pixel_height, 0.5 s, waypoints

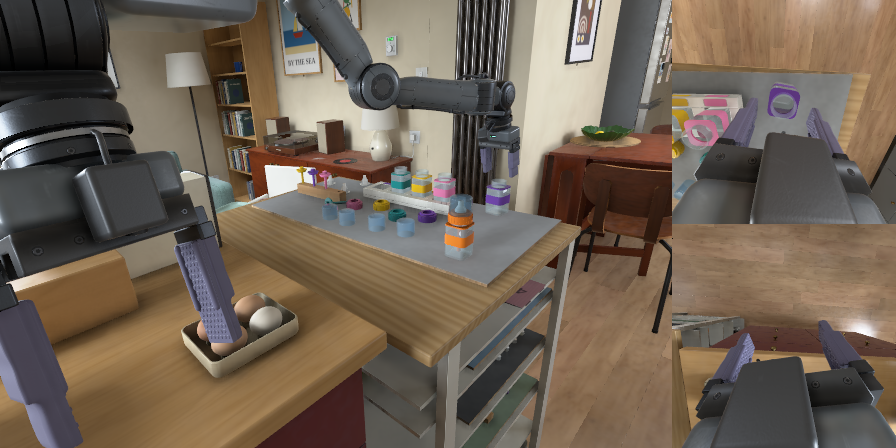R -122 157 185, 23 94 -25, -55 -9 -83, 94. L 446 295 1078, 16 98 12, 57 0 -82, 72. Base. Camera 436, -3 37 93, 100 7 0

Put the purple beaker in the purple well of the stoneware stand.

R151364279 L497188082500499500500 B500500500
